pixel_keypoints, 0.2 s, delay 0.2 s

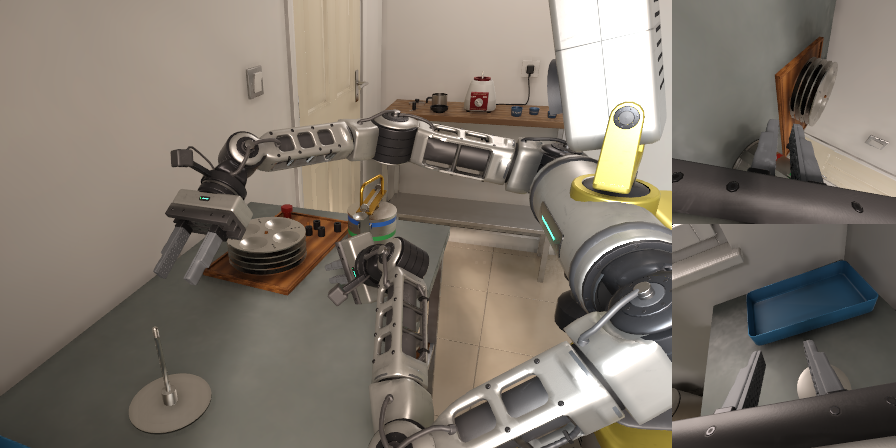R -216 65 684, -33 82 -47, -90 -12 42, 44. L -3 90 925, -49 16 85, -32 -95 -1, 14. Base. Camera 581, -2 -90 -43

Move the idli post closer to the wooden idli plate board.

R378506546359624586330605589 L533563500 B500500500
